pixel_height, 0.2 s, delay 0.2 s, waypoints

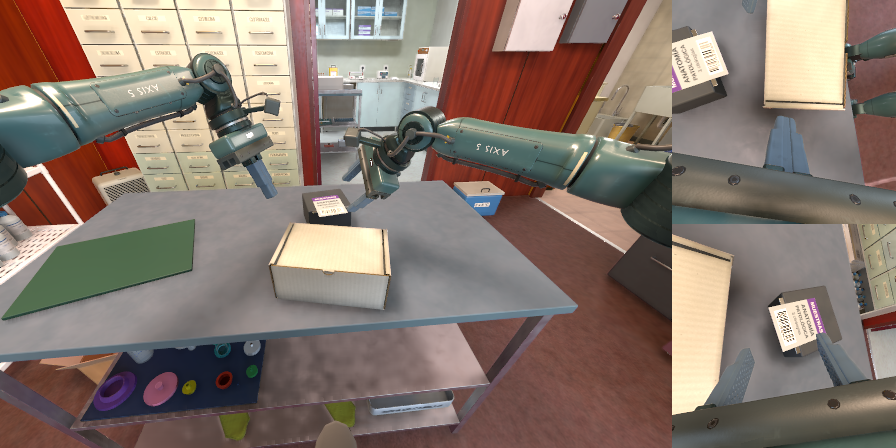R 34 254 501, -51 76 42, -12 -54 83, 70. L -133 223 441, 39 91 -13, -30 -1 -96, 0. Base. Head 0 34. Camera 407, 0 56 83, 100 0 0

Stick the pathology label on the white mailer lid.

R343191143515500485500 L269190185500500500500 B500500500 E499501
